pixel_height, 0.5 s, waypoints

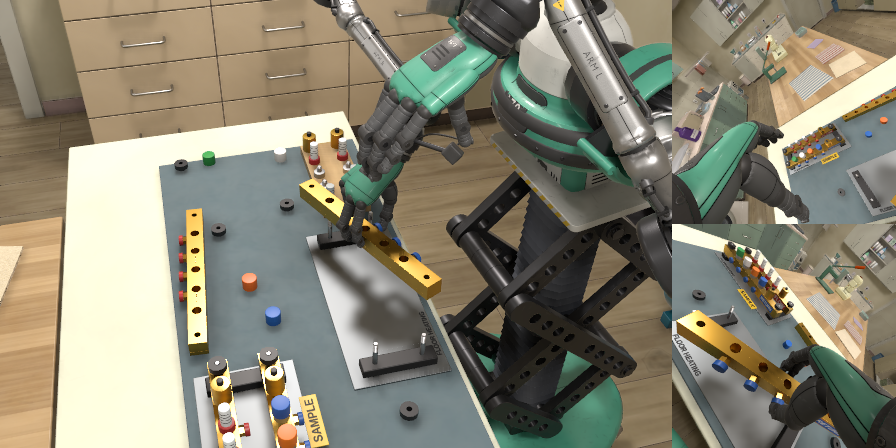R 53 827 956, 0 100 0, -80 0 -61, 39, tips 15 20 124, 24 74 126, 6 74 125, -10 43 56, -22 42 51. L 86 474 686, 0 100 0, 94 0 34, 96, tips 15 12 123, 21 -106 124, 4 -106 125, -13 -107 122, -28 -104 102. Base. Camera 945, 0 65 76, 100 0 0

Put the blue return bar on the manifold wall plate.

R396245118500546500485t503533489i498482496m499482494r500499500l501500500 L417147471500500500500 B500500500
